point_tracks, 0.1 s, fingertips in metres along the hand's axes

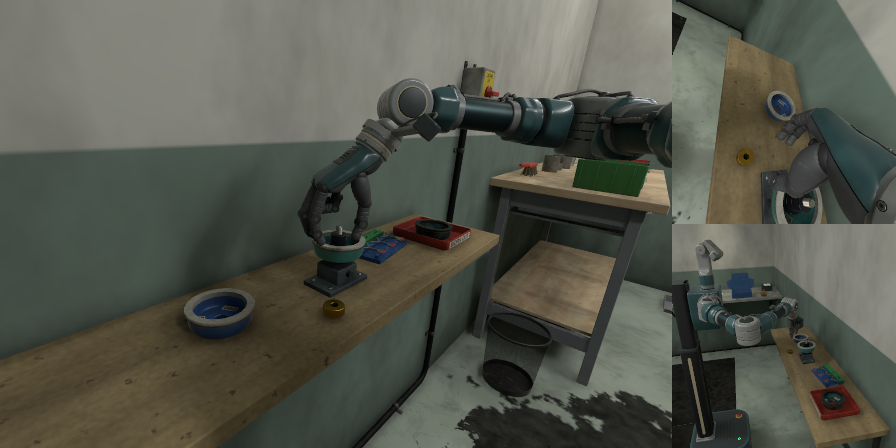R 3 16 549, -3 95 32, -95 7 -31, 46, tips 14 16 124, 24 77 125, 6 78 125, -10 41 66, -21 39 60. Base. Camera 1165, 5 -95 -31
0: (339.8, 156.1, 0.511)
1: (356.4, 231.3, 0.559)
2: (316.8, 234.6, 0.539)
3 thumb: (0.014, 0.016, 0.124)
4 index: (0.024, 0.077, 0.125)
5 middle: (0.006, 0.078, 0.125)
6 ring: (-0.010, 0.041, 0.066)
7 little: (-0.021, 0.039, 0.060)
base: (0.000, 0.000, 0.000)

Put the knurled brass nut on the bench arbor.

0: (337.7, 183.2, 0.505)
1: (354.4, 256.2, 0.555)
2: (315.4, 262.1, 0.530)
3 thumb: (0.015, 0.016, 0.124)
